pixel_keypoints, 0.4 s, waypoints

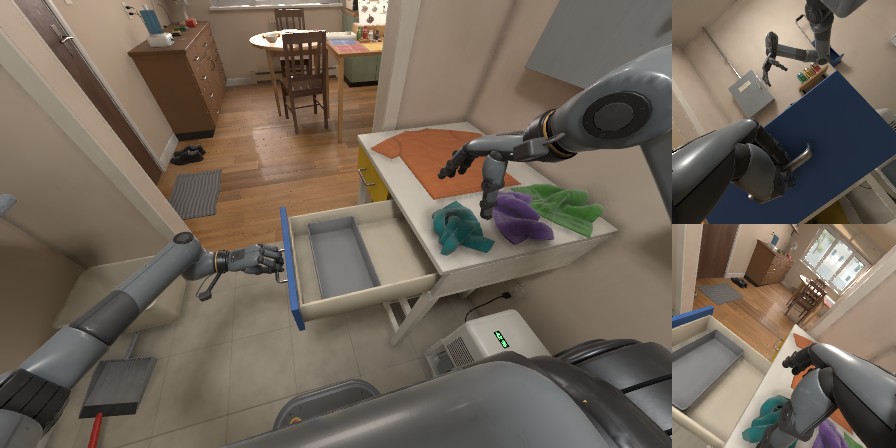R 246 -64 425, 0 66 75, -25 -73 64, 96, tips 17 -13 122, 29 106 123, 6 107 125, -18 107 121. L -175 132 673, 68 37 63, -71 57 42, 0, tips 17 -37 123, 24 -53 125, 6 -53 124, -13 -54 121. Base. Head -14 49. Camera 1293, 0 -66 -75

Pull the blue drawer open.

R663356497648480498611422498t500500500 L395549492431567494435563494t505472488i498527486m500504498r500506498 B500500500
